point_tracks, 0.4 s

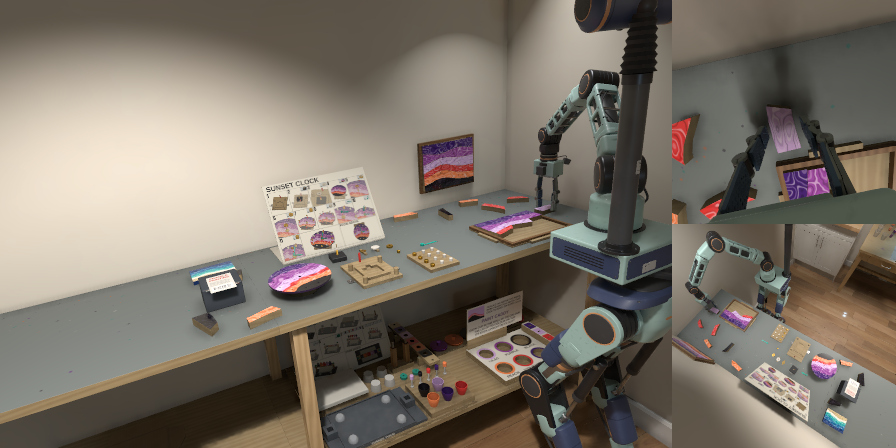R 865 -84 1829, 10 94 32, 45 24 -86, 57. Base. Camera 648, -11 -94 -33
0: (546.9, 174.1, 1.791)
1: (537.6, 200.8, 1.862)
2: (553.5, 204.6, 1.796)
base: (0.000, 0.000, 0.000)

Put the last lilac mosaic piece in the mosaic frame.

0: (546.9, 174.1, 1.791)
1: (541.6, 201.8, 1.845)
2: (549.3, 203.6, 1.813)
